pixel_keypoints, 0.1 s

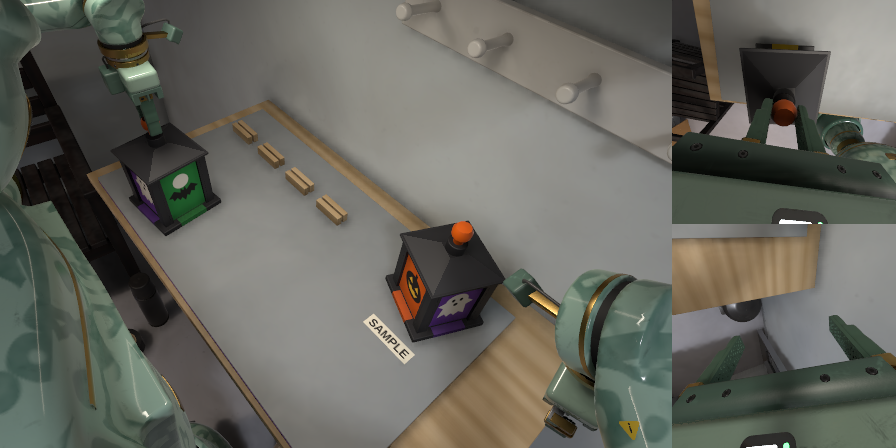R 272 167 473, 34 44 83, 57 -80 19, 110. L -329 -180 761, -5 64 76, 59 64 -50, 30. Base. Camera 695, 6 -65 -76

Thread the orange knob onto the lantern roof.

R764693500 L293253500314358499316337501 B500500500
